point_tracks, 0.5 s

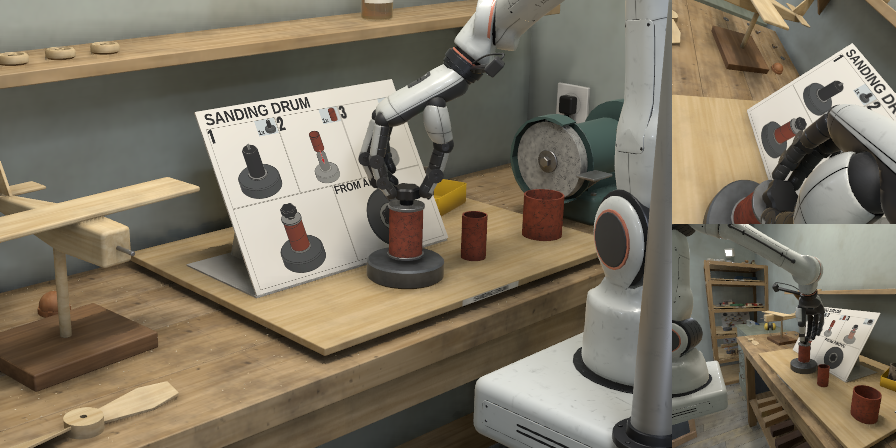R 113 -58 1750, 0 96 29, -100 -1 4, 34, tips 22 40 176, 30 94 178, 5 95 177, -18 91 173, -39 94 155. Base. Camera 660, 0 -95 -31
0: (408.5, 109.9, 1.716)
1: (424.2, 185.9, 1.749)
2: (389.9, 185.5, 1.751)
3: (0.022, 0.040, 0.176)
4: (0.030, 0.094, 0.178)
5: (0.005, 0.095, 0.177)
6: (-0.018, 0.091, 0.173)
7: (-0.039, 0.094, 0.155)
base: (0.000, 0.000, 0.000)

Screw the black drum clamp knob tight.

0: (407.0, 111.1, 1.715)
1: (415.8, 188.7, 1.739)
2: (395.2, 184.6, 1.762)
3: (0.024, 0.061, 0.170)
4: (0.029, 0.081, 0.174)
5: (0.006, 0.088, 0.175)
6: (-0.018, 0.091, 0.172)
7: (-0.039, 0.095, 0.155)
